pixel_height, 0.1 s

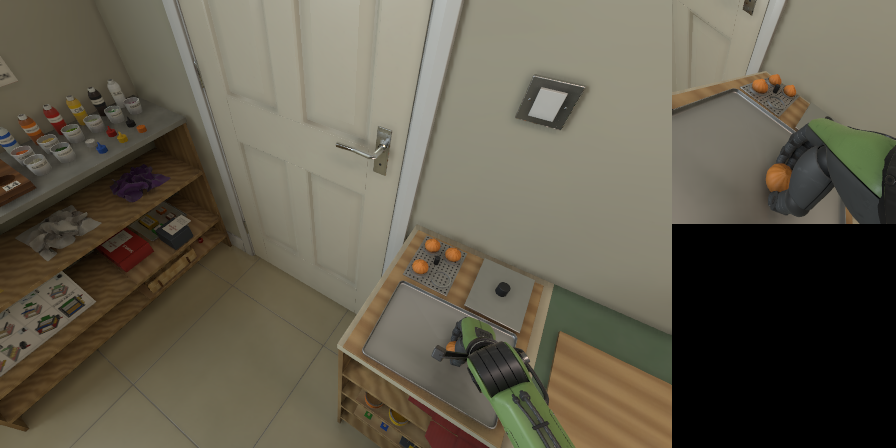R 263 711 276, -6 100 3, 42 0 91, 35, tips 15 22 124, 24 71 125, 6 72 125, -10 40 61. Base. Camera 741, 0 74 67, 100 0 0

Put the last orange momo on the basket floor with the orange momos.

R458344050500500499485t500503500i500498500m500499500r500500501 B500500500
